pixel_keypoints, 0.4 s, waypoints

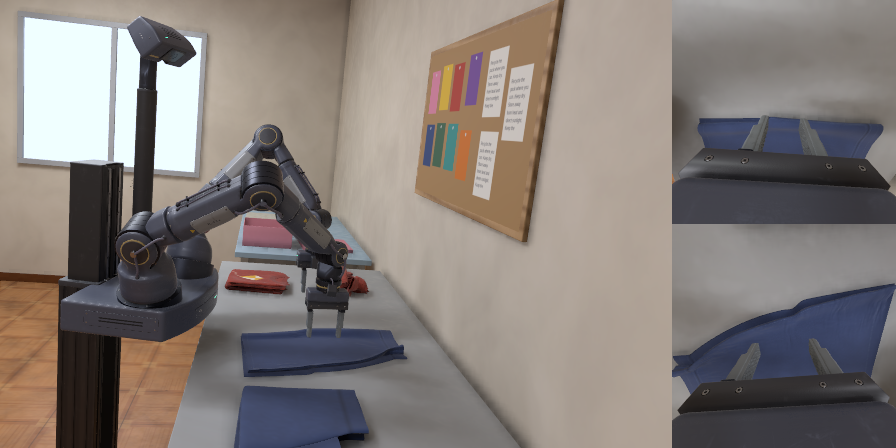R -33 296 1532, -9 98 16, -98 -6 -21, 70. L -78 207 1803, -10 98 16, 98 6 21, 44. Base. Camera 642, 10 -98 -16

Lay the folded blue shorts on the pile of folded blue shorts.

R488608509497670507471670510 L476569471485624472461623471 B500500500
